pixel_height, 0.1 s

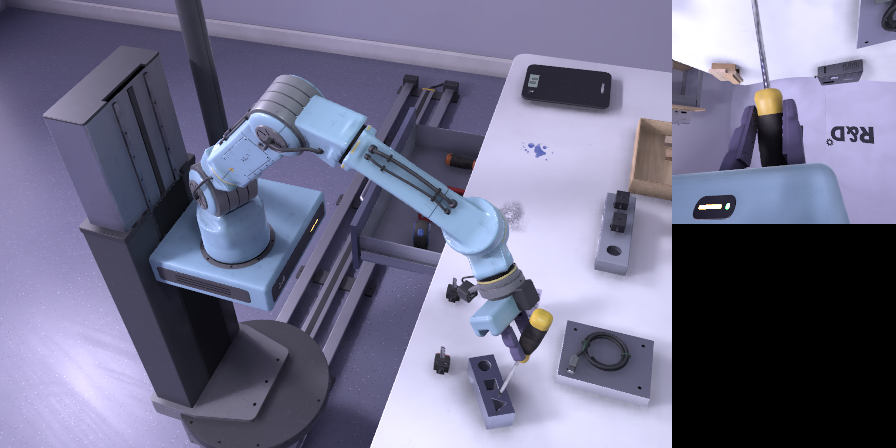R 234 877 626, 39 77 -50, 64 16 75, 27. Base. Camera 1253, -5 70 71, 100 7 0

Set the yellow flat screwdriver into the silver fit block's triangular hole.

R527340374500500500473
